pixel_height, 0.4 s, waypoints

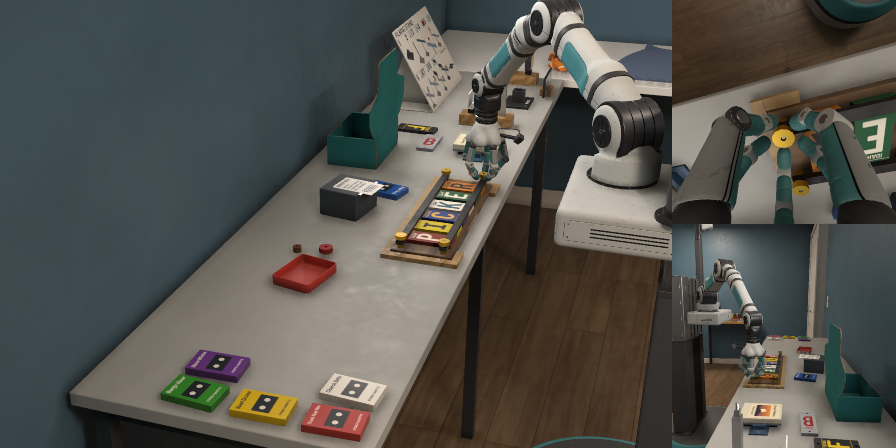R 395 1023 2551, 0 100 0, -100 0 -2, 35, tips 0 -25 146, 24 -8 146, 15 21 146, -15 20 146, -24 -8 146. Base. Camera 1078, 0 42 91, 100 1 0

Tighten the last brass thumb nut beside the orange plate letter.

R483171057500404500499t500500500i500500500m500499500r500500499l500499500
